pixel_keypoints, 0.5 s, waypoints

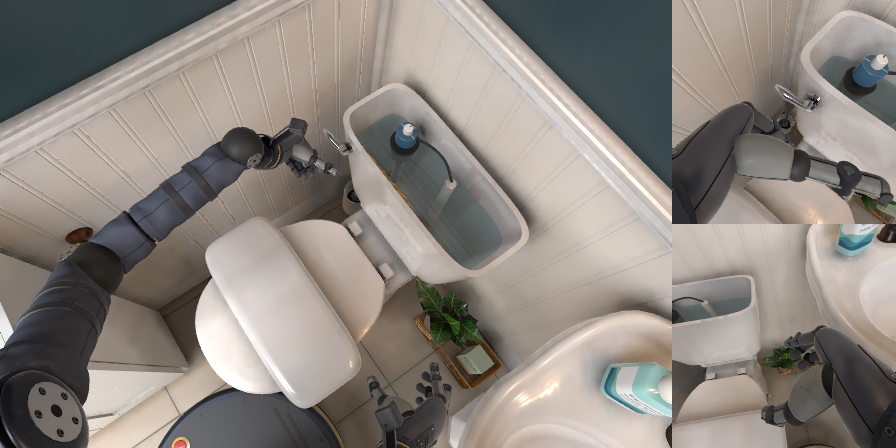R 102 241 718, -25 -29 92, 97 -9 24, 81, tips 15 3 124, 21 106 124, 4 93 126, -13 83 122, -28 76 110. L -40 -110 974, 55 54 63, -1 77 -64, 58, tips 89 25 88, 21 -52 124, 5 -43 114, -10 -39 106, -21 -41 97. Camera 1151, 0 -32 -95

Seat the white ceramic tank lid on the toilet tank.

R538831755491743683533745711t500500500m500500500r500500500l500500500 L411419605454463616447429600t500500500i500500500m500500500r500501499l501500499
